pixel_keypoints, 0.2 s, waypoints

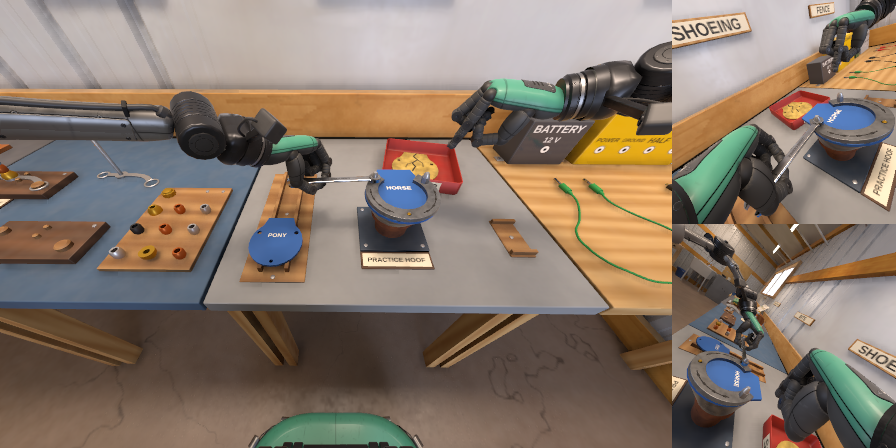R 209 -143 393, -52 44 74, -79 -57 -21, 0, tips 21 44 80, 17 47 124, 6 44 74, -10 40 67, -22 39 60. L -25 -71 434, 41 64 65, -49 76 -43, 0, tips 17 -41 107, 19 -50 108, 7 -45 63, -10 -43 56, -22 -41 51. Base. Head 0 34. Camera 373, 0 -68 -73

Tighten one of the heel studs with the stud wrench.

R696285503621382502613371502t500500500i500500500m500500500r500500500l500500500 L456350550484440531490430527t503482487i504517487m500499501r500500500l500500500 B500500500
